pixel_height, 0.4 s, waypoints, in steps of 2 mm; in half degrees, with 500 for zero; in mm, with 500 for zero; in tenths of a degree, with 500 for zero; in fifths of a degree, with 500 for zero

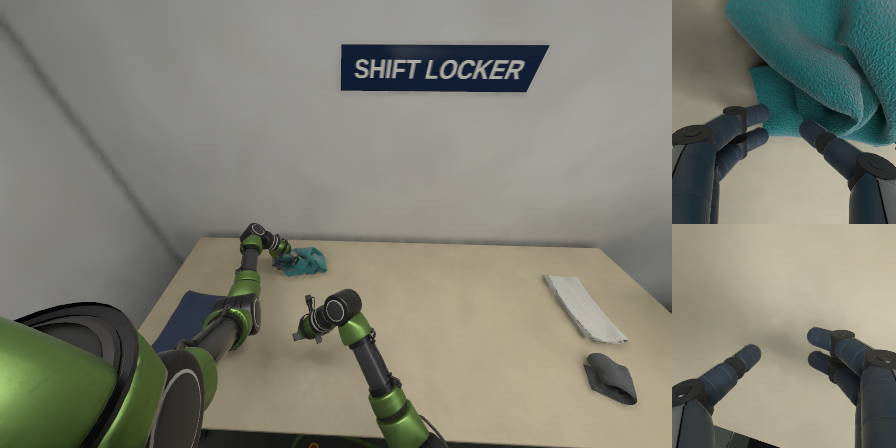R -73 738 299, -12 97 23, 93 2 38, 40, tips 0 -29 146, 12 28 147, -12 28 147. L -220 815 628, 11 99 6, 97 -12 22, 26, tips 0 22 145, 12 -21 147, -12 -20 147. Base. Head 15 42. Camera 1670, 0 67 74, 100 0 0

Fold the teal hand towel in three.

R312331466t500500500i500500500m500500500 L287265415499498498502t500501500i500499500m500499500 B500500500 E501500
